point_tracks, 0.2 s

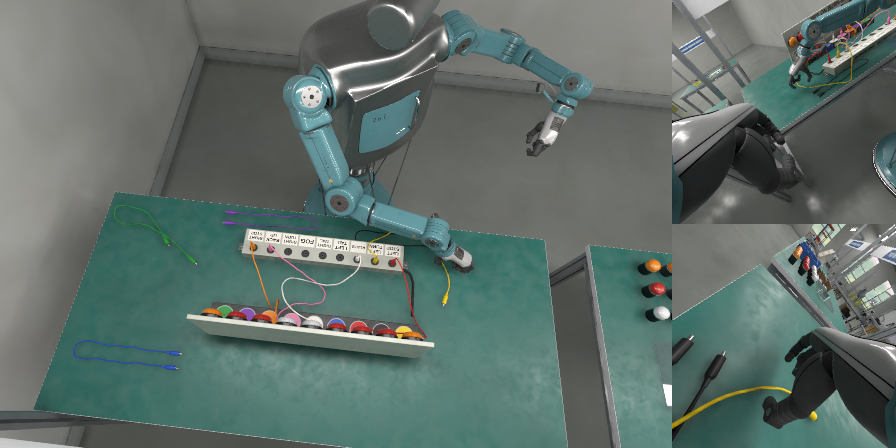R 373 139 1336, -6 49 87, 95 29 -10, 42, tips 15 8 118, 15 86 118, 6 43 74. L 623 -249 1350, -29 36 89, 18 -89 42, 10, tips 17 -29 106, 17 -65 108, 6 -43 74. Base. Camera 1293, 3 -41 -91
0: (462.5, 250.0, 1.232)
1: (441.1, 263.1, 1.339)
2: (459.9, 268.9, 1.333)
3: (0.015, 0.008, 0.118)
4: (0.015, 0.086, 0.118)
5: (0.006, 0.043, 0.074)
10: (553.7, 126.0, 1.244)
11: (525.8, 143.1, 1.357)
12: (525.9, 150.5, 1.344)
13: (0.017, -0.029, 0.106)
14: (0.017, -0.065, 0.108)
15: (0.006, -0.043, 0.074)
base: (0.000, 0.000, 0.000)

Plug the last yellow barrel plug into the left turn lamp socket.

0: (463.7, 248.7, 1.222)
1: (442.0, 262.0, 1.330)
2: (460.9, 267.9, 1.323)
5: (0.006, 0.043, 0.075)
10: (553.7, 126.0, 1.244)
11: (525.8, 143.0, 1.357)
12: (525.9, 150.6, 1.344)
13: (0.017, -0.029, 0.107)
14: (0.017, -0.064, 0.108)
15: (0.006, -0.044, 0.074)
